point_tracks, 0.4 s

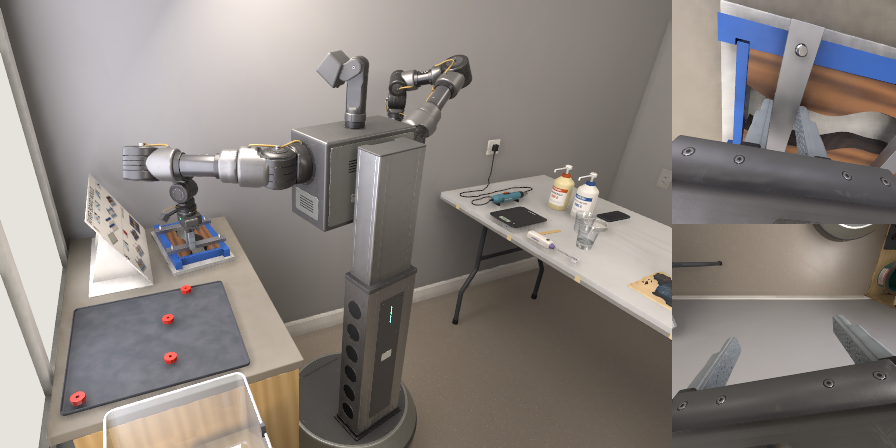R 248 -334 1935, -4 89 45, -78 26 -57, 110. L -524 71 1596, -3 89 45, -54 -40 74, 27. Base. Camera 869, 4 -89 -45
0: (394.2, 119.5, 1.881)
1: (401.9, 144.5, 1.972)
2: (380.8, 149.2, 1.898)
10: (186.0, 212.7, 1.541)
11: (188.0, 239.9, 1.613)
12: (191.9, 245.5, 1.578)
base: (0.000, 0.000, 0.000)

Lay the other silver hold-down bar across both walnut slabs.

0: (394.2, 119.5, 1.881)
1: (401.9, 144.5, 1.972)
2: (380.8, 149.2, 1.899)
10: (186.2, 212.8, 1.541)
11: (187.6, 239.1, 1.619)
12: (192.7, 246.6, 1.572)
